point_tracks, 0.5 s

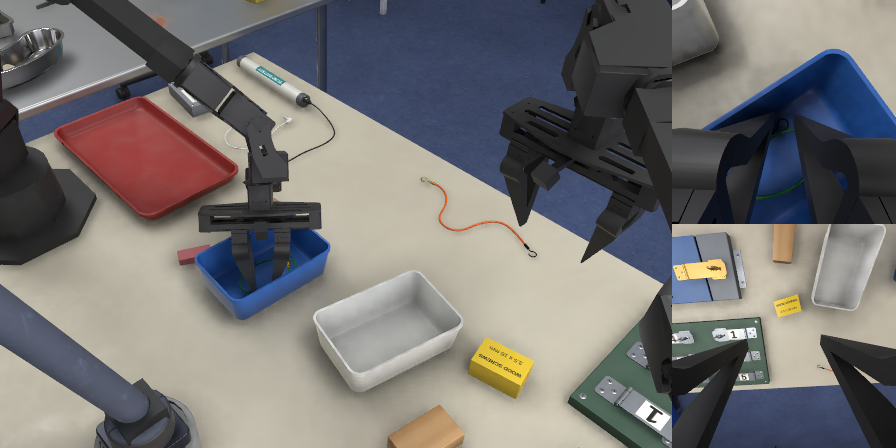R 209 6 611, -2 76 65, -67 -49 55, 66. L -92 79 830, 1 96 26, -100 3 -5, 18. Camera 635, 1 -74 -67
0: (592.9, 119.8, 0.533)
1: (597.7, 253.6, 0.587)
2: (518.9, 207.8, 0.634)
10: (258.8, 192.9, 0.799)
11: (248.2, 285.1, 0.829)
12: (277.7, 284.2, 0.831)

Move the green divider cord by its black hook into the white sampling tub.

0: (592.7, 119.8, 0.533)
1: (597.6, 253.5, 0.587)
2: (518.8, 207.7, 0.635)
10: (259.1, 196.3, 0.802)
11: (248.4, 288.1, 0.832)
12: (277.9, 287.3, 0.834)
